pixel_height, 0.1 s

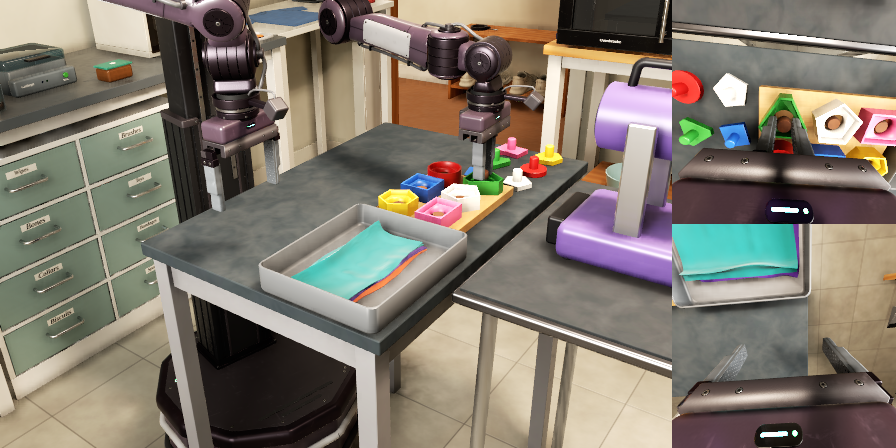R -160 434 996, 0 100 0, -61 0 -79, 110. L 248 509 1207, 0 100 0, -62 0 -79, 21. Base. Camera 570, -2 45 89, 100 5 0

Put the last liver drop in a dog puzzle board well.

R246188135 L482168061500500500508 B500500500
